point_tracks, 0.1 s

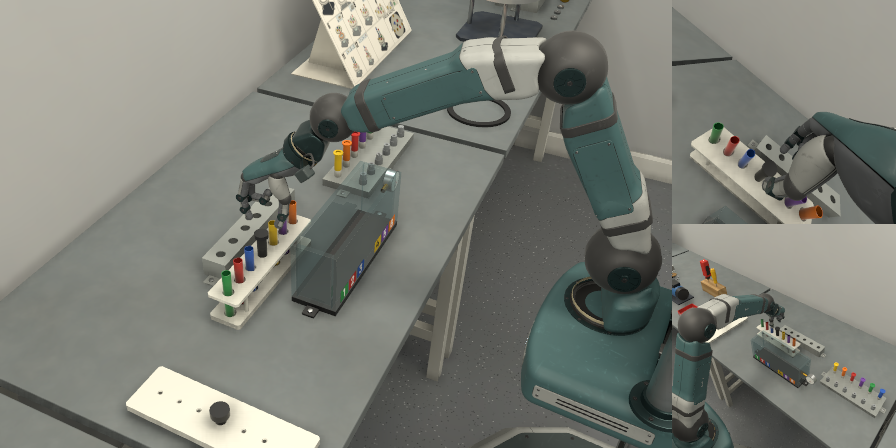R -126 -12 1293, -6 85 53, -92 -25 30, 27, tips 15 18 124, 15 75 125, 6 44 74. Base. Camera 938, 2 -79 -62
0: (263.0, 154.0, 1.229)
1: (274.4, 219.4, 1.286)
2: (250.5, 212.7, 1.300)
3: (0.015, 0.018, 0.124)
4: (0.015, 0.075, 0.125)
5: (0.006, 0.044, 0.074)
base: (0.000, 0.000, 0.000)

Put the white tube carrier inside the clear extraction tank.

0: (261.1, 159.6, 1.242)
1: (271.3, 224.1, 1.298)
2: (249.0, 217.6, 1.311)
3: (0.015, 0.020, 0.124)
4: (0.016, 0.069, 0.125)
base: (0.000, 0.000, -0.001)
